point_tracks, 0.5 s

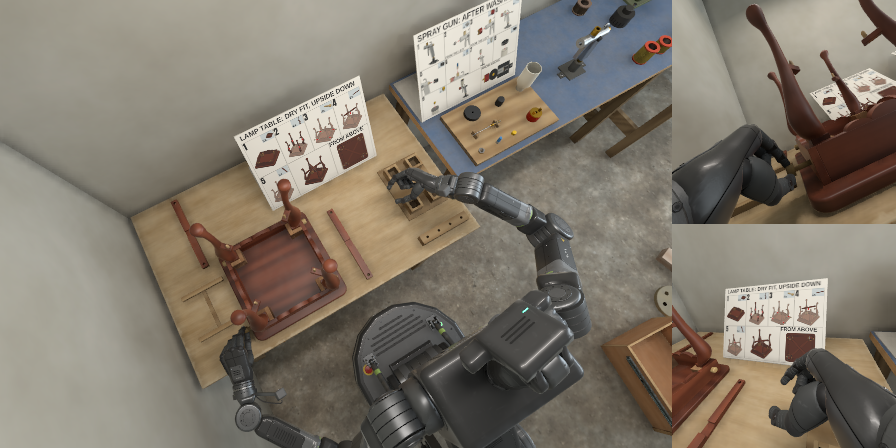R 182 -95 1132, -65 47 59, -47 -87 17, 20, tips 15 22 124, 15 71 125, 6 43 74, -10 40 66, -21 39 60. L -271 323 1087, -8 -58 81, 31 75 58, 3, tips 15 -33 124, 16 -58 125, 7 -45 63, -10 -43 56, -22 -42 51. Base. Camera 1181, 0 -31 -95
0: (424.8, 170.6, 1.061)
1: (397.0, 197.7, 1.129)
2: (390.5, 186.6, 1.136)
3: (0.015, 0.022, 0.124)
4: (0.015, 0.071, 0.125)
5: (0.006, 0.043, 0.074)
6: (-0.010, 0.040, 0.066)
7: (-0.021, 0.039, 0.060)
10: (238.4, 368.3, 0.990)
11: (245.4, 334.0, 1.093)
12: (241.8, 329.5, 1.080)
13: (0.015, -0.033, 0.124)
14: (0.016, -0.058, 0.125)
15: (0.007, -0.045, 0.063)
16: (-0.010, -0.043, 0.056)
17: (-0.022, -0.042, 0.051)
base: (0.000, 0.000, 0.000)

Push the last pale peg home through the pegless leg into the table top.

0: (424.8, 170.6, 1.061)
1: (397.0, 197.8, 1.129)
2: (390.5, 186.6, 1.136)
5: (0.007, 0.043, 0.074)
10: (242.4, 365.9, 0.992)
11: (248.9, 331.5, 1.094)
12: (245.8, 327.6, 1.083)
13: (0.017, -0.049, 0.118)
14: (0.019, -0.042, 0.119)
16: (-0.011, -0.043, 0.055)
